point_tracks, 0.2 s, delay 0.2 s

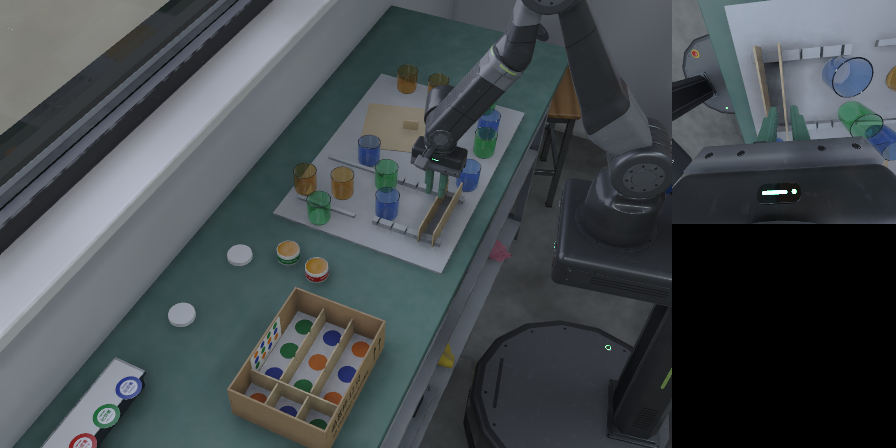R 221 -77 1657, 2 69 72, -89 -31 32, 18. Base. Camera 2066, -1 -69 -72
0: (438.9, 147.1, 1.571)
1: (442.4, 191.0, 1.651)
2: (426.5, 185.9, 1.663)
base: (0.000, 0.000, 0.000)

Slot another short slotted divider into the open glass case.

0: (438.7, 149.1, 1.575)
1: (442.2, 192.6, 1.655)
2: (426.3, 187.6, 1.667)
